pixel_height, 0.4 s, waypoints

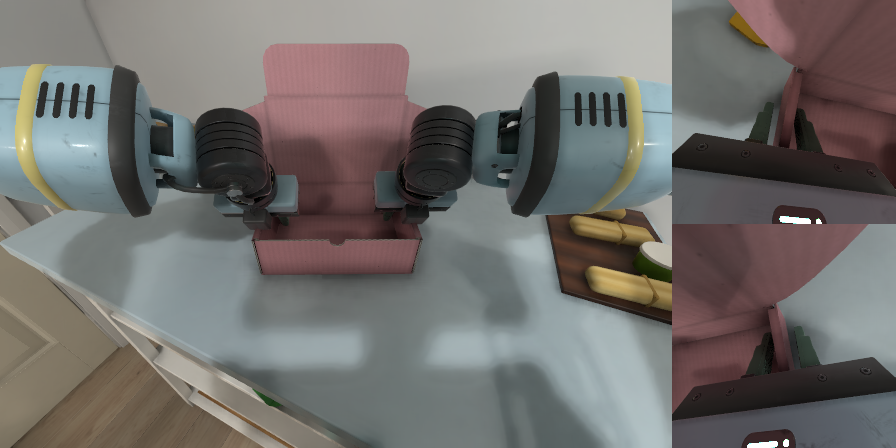R 113 306 400, 0 84 55, 100 -1 1, 30. L -111 308 387, 0 85 53, 100 -1 1, 30. Base. Head 0 40. Camera 333, 0 64 77, 100 0 0

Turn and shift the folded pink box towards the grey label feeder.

R416189103500499501534 L260192099500500500500 B500500500
